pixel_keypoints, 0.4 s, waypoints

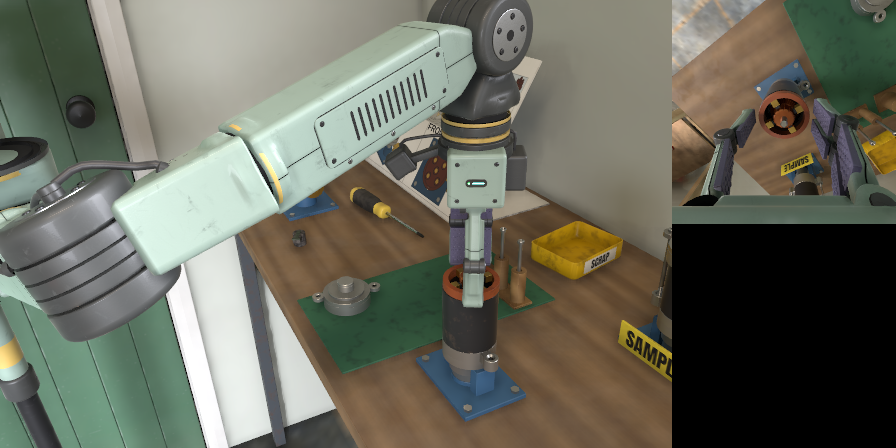R 144 50 623, 8 88 46, 16 -47 87, 68. Base. Camera 497, -9 -88 -47

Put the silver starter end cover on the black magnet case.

R633362478632547502630507459 B500500500
